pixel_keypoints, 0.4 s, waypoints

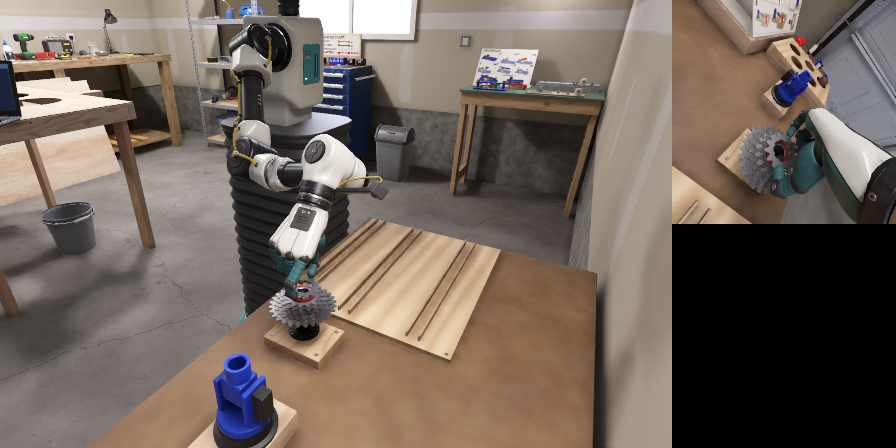R -56 108 678, -9 89 45, -37 39 -84, 33, tips 15 14 110, 15 79 111, 6 45 65, -10 42 57, -22 41 52. Base. Camera 1300, 0 -90 -44

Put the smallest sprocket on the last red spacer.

R472508509472591497461608517t501503500i501497500m500500500r500499501l500500500 B500500500
